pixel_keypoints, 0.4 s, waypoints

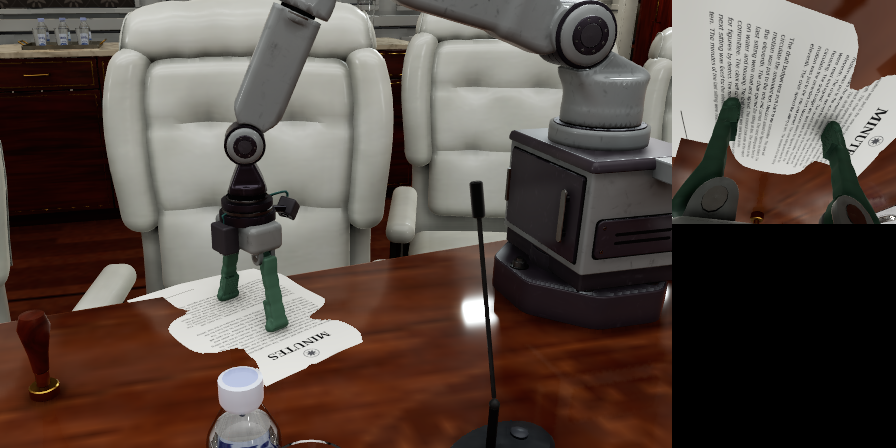R -111 107 850, -1 94 33, 65 25 -71, 99. Camera 399, 0 -94 -34

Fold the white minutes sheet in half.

R413494499395602492437643508
